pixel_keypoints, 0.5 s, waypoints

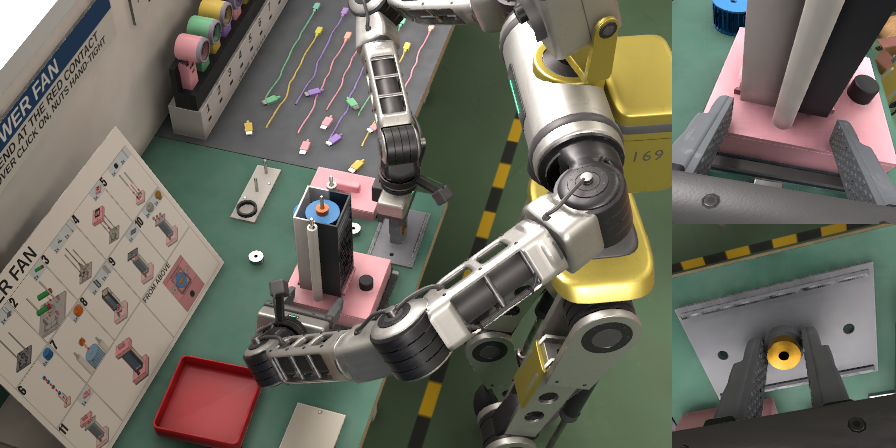R 112 11 1925, 4 67 74, -31 71 -63, 27. L -36 126 1773, 30 -37 88, 95 21 -24, 73. Base. Camera 1459, -4 -67 -74

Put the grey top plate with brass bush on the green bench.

R562439501567485507555533496 L453664501504625501451606501
